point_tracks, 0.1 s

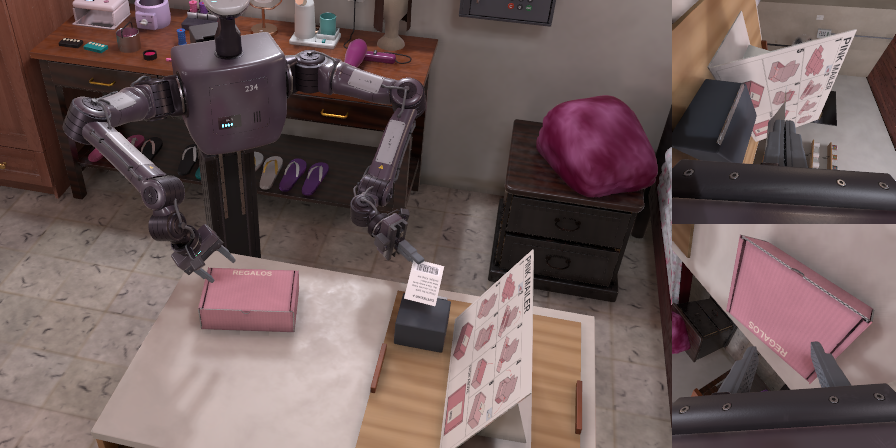R -282 106 1914, 45 49 75, -73 68 -1, 60. L 201 89 1933, 62 60 -51, 9 -70 -71, 0. Base. Camera 1450, 1 -78 -63
0: (189.9, 243.6, 1.824)
1: (230.8, 255.4, 1.915)
2: (206.9, 277.9, 1.914)
10: (384.8, 230.1, 1.994)
11: (417.6, 256.7, 1.926)
12: (416.2, 262.2, 1.940)
base: (0.000, 0.000, 0.000)

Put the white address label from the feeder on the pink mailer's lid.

0: (189.9, 243.4, 1.824)
1: (230.8, 255.2, 1.915)
2: (206.9, 277.7, 1.914)
10: (384.7, 230.1, 1.994)
11: (417.6, 256.6, 1.926)
12: (416.2, 262.2, 1.940)
